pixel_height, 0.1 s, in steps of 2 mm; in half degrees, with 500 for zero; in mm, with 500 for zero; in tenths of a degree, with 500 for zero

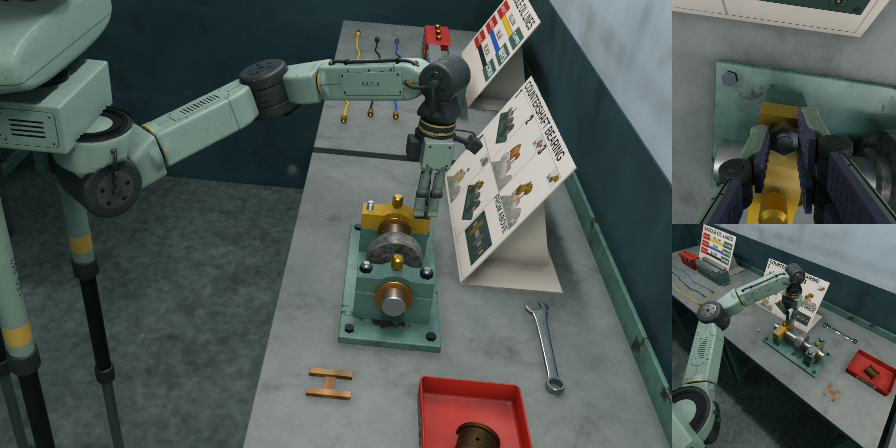R 209 665 1108, 0 100 0, 6 0 -100, 19. Base. Camera 1651, 4 55 84, 100 -6 0

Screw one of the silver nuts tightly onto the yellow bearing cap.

R424202493500501500491 B500500500
